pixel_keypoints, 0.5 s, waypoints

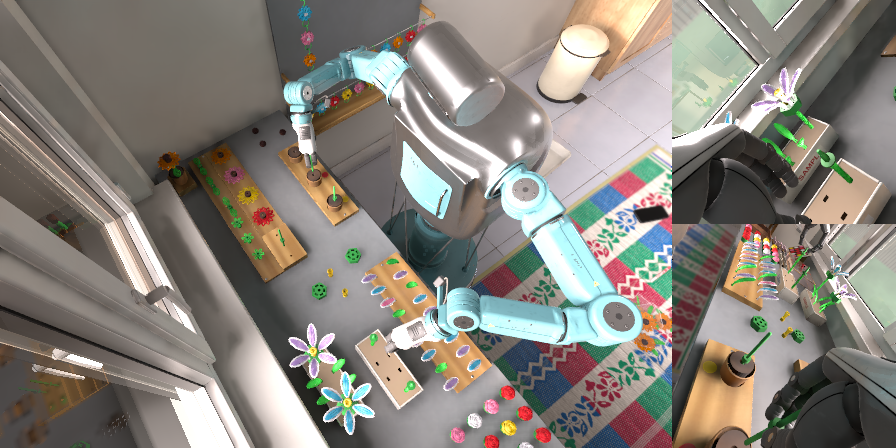R -80 -209 1363, 4 47 88, 8 88 -47, 6, tips 15 35 124, 24 56 125, 6 57 125. L 166 288 1024, 3 47 88, 94 -33 14, 28, tips 15 -25 124, 24 -68 126, 6 -68 125. Base. Camera 1248, -3 -47 -88

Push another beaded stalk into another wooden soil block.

R472369507476402505475407508t500508498i499497499m500497499 L572655500573669500558677501t500501500i500500500m500500500 B500500500
